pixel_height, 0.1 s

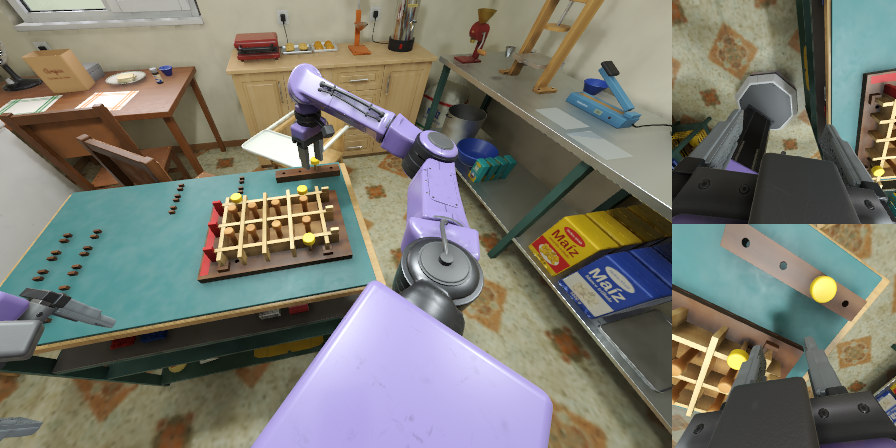R -74 424 590, 0 100 -1, 65 1 76, 48. L -321 310 32, 0 100 0, 16 0 99, 94. Base. Head -52 52. Camera 560, 0 78 62, 100 0 0

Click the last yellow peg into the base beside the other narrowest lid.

R312149128501500500500 L061366250500500500500 B500500500
